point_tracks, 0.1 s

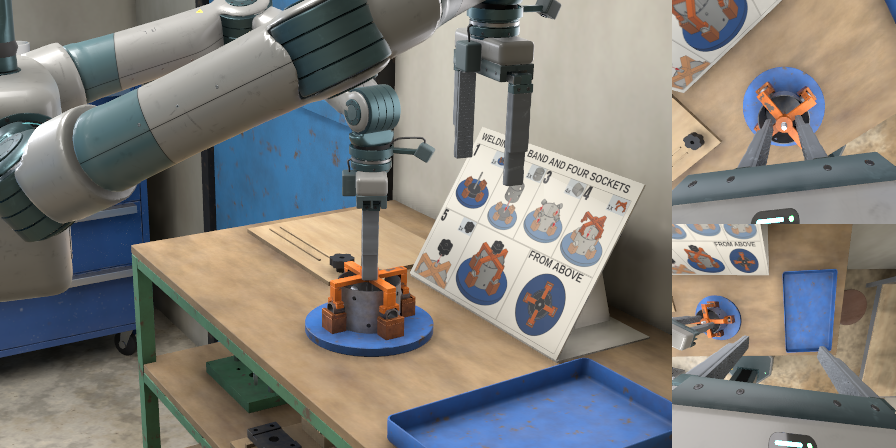R 197 -81 1459, 0 95 32, 35 30 -89, 128. L 54 69 1802, -1 95 32, -1 32 -95, 42. Camera 751, 0 -95 -32
0: (490.9, 69.3, 1.420)
1: (460.9, 146.9, 1.525)
2: (514.2, 175.7, 1.393)
10: (369.6, 194.3, 1.764)
11: (368.8, 272.6, 1.772)
12: (368.0, 259.0, 1.831)

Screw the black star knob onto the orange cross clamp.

0: (491.1, 69.4, 1.420)
1: (461.1, 147.0, 1.525)
2: (514.3, 175.7, 1.393)
10: (370.2, 190.2, 1.761)
11: (369.2, 268.5, 1.770)
12: (368.4, 254.9, 1.829)
